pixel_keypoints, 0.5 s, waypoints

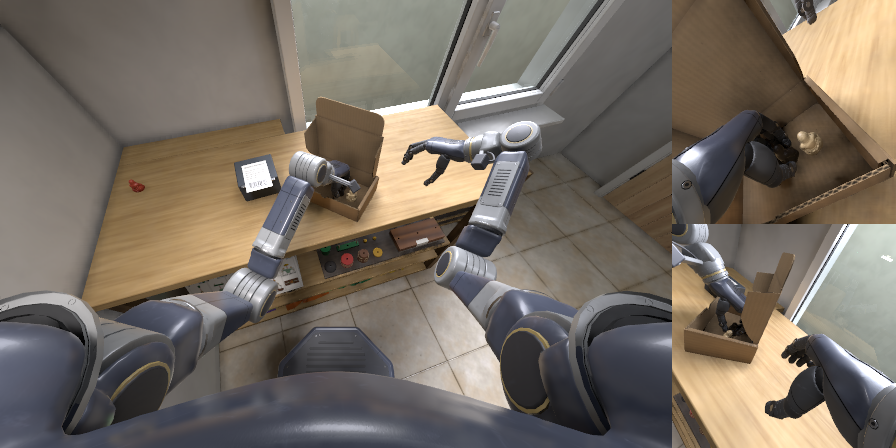R 235 -155 652, -35 45 82, -65 -75 13, 72, tips 15 3 124, 21 90 126, 4 90 126, -13 91 121, -27 93 108. L 14 -111 725, 4 46 89, -47 79 -39, 24, tips 15 -26 124, 21 -64 126, 4 -67 125, -12 -59 121, -27 -62 109. Base. Head 0 58. Camera 1377, 0 -53 -85

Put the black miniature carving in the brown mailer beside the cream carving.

R610373500591438499567401501t500500500i500500500m500500500r500500500l500499500 L502409499499457495507437503t500508500i500488500m500492500r500487500l500484500 B500501500 E499500
